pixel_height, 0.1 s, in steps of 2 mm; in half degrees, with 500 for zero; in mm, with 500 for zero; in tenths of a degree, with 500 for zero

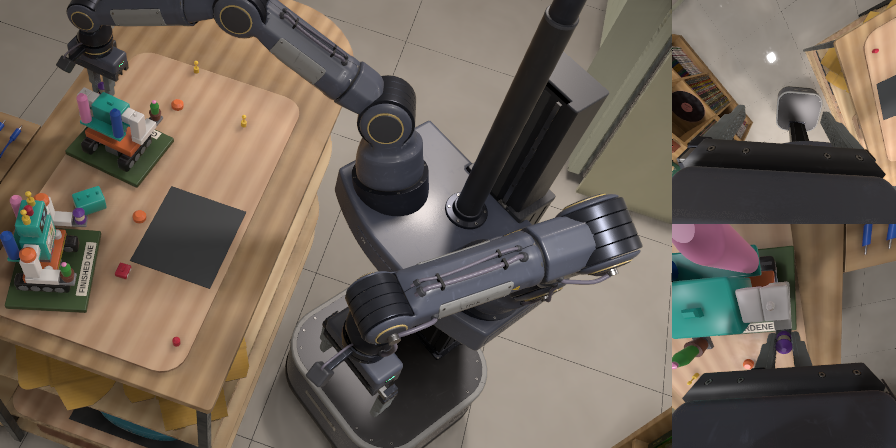R -332 1271 1128, 0 100 -1, -91 0 42, 21. L 163 1047 420, 0 100 0, -61 0 79, 110. Base. Camera 2237, 11 83 54, 99 -13 0

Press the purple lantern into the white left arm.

R103091479500500500479 L351375595500500500500 B500500500
